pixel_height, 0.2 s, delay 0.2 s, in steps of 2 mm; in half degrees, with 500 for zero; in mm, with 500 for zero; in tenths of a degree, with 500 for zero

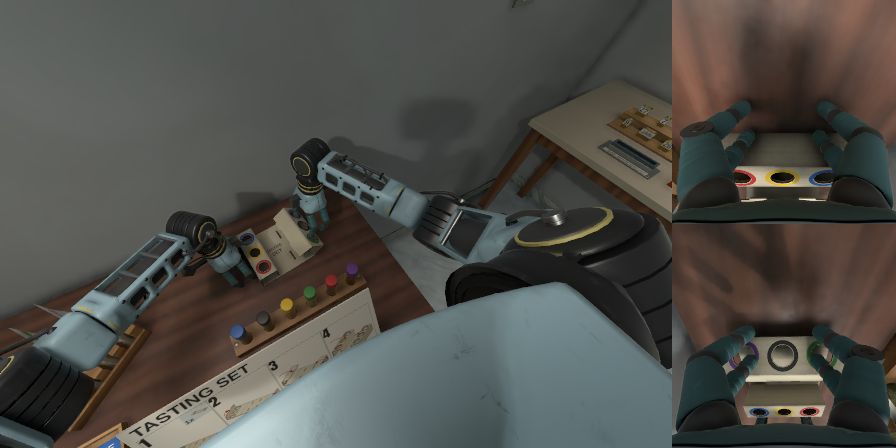R -73 638 418, -9 99 -7, 57 0 -82, 59, tips 19 -38 131, 19 38 131, -19 39 131, -19 -39 131. L -253 675 296, 11 99 8, -57 0 82, 68, tips 19 42 131, 19 -43 131, -19 -42 131, -19 42 131. Base. Camera 1473, 0 84 54, 100 0 0

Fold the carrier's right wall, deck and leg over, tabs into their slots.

R306224412498500503501t500500500m500498501r500503500 L239266399500500500499t500500500i500500500m500500500r500500500 B500500500
